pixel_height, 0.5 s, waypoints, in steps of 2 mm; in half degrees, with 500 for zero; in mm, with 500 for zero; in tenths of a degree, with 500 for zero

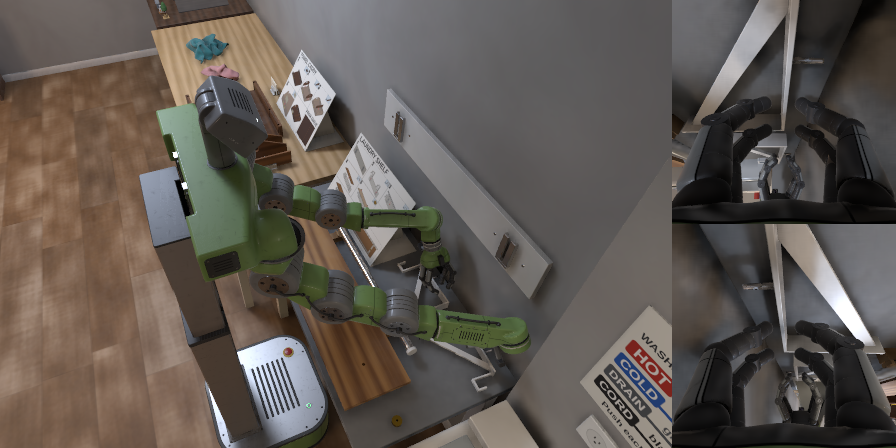R 436 1295 730, -9 86 50, -96 6 -28, 24, tips 18 -20 147, 18 20 147, -18 20 147, -18 -20 147. L 353 1296 912, 23 90 -38, 91 -6 42, 25, tips 18 19 146, 18 -22 146, -18 -22 146, -18 22 146. Base. Camera 2144, 0 74 68, 100 0 0

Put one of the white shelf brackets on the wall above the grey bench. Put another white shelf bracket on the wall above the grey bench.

R472335413500500500480t500510500i500489500m500489500r500510500 L439290413500500500485t500492500i500508500m500508500r500492500 B500500500
